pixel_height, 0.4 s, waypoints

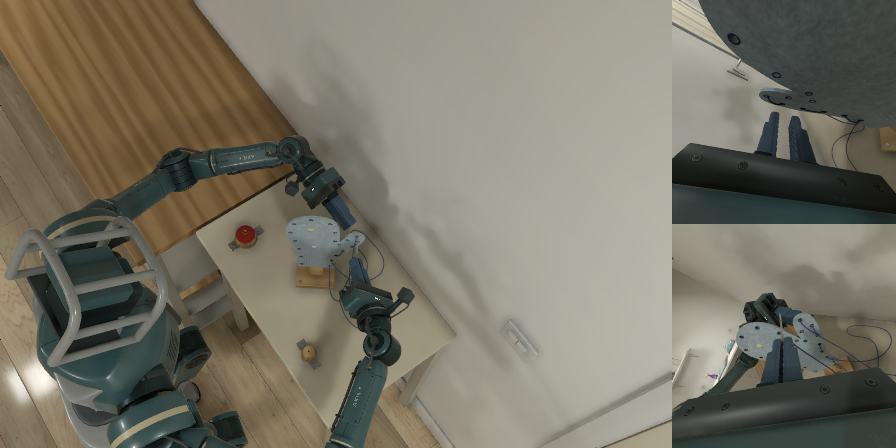R 88 1444 580, -22 26 94, 75 66 0, 2. L 73 1508 710, 60 30 -74, -42 91 3, 15. Base. Camera 1754, 3 91 42, 100 -3 0

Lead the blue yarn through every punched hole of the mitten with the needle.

R345272244491496507498 L346227246500500500500 B500500500
